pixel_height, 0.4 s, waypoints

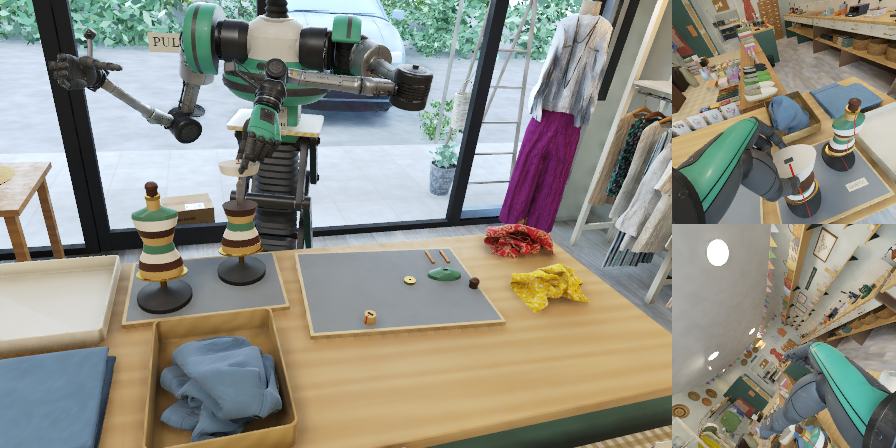R -530 222 1077, 79 -17 -59, -61 -22 -76, 96, tips 15 -12 123, 21 106 124, 4 106 125, -13 107 122, -28 104 102. L -184 392 974, -39 91 -12, -28 0 96, 29, tips 15 -15 124, 15 -74 125, 7 -45 63, -10 -42 56, -22 -42 51. Base. Camera 697, 3 48 88, 100 -7 0

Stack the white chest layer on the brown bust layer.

R091063476500500500500 L240167295500500500485t501481497i502518496m500500500r500500500l501501500 B500500500
